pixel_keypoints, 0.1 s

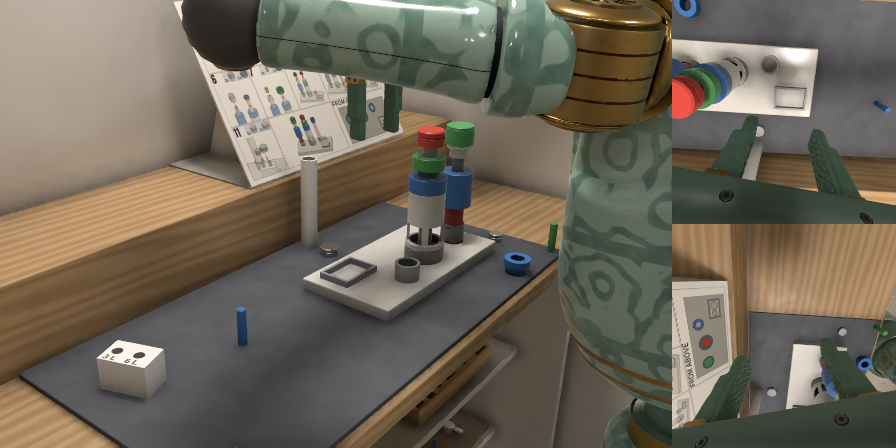R 181 -299 1228, 0 93 37, 93 14 -33, 68. L 51 -128 936, 0 92 39, -75 25 -61, 50. Base. Camera 483, 1 -93 -38

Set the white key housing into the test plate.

R608136500 L508247476488398474526382478 B500500500
